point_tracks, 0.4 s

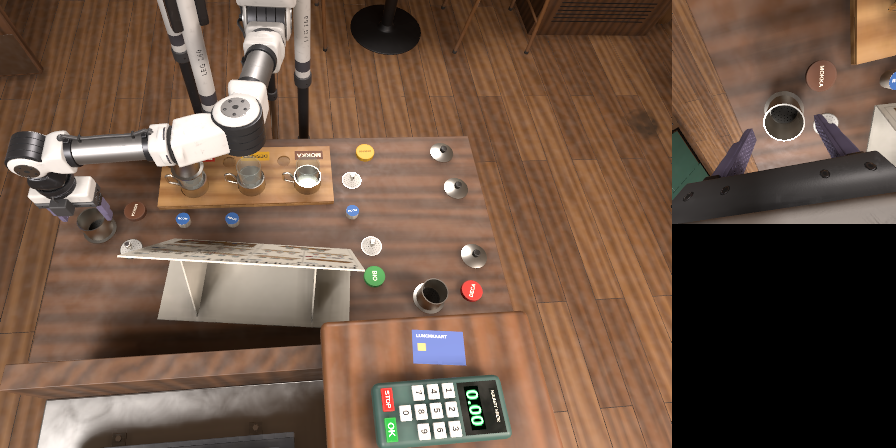R -550 -20 959, -8 45 89, 99 -4 11, 82. Base. Camera 973, 7 -44 -89
0: (58.5, 185.1, 0.852)
1: (60.6, 214.6, 0.953)
2: (109.3, 213.1, 0.964)
base: (0.000, 0.000, 0.000)

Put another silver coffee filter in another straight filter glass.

0: (67.2, 194.3, 0.883)
1: (71.6, 221.8, 0.986)
2: (112.2, 220.4, 0.995)
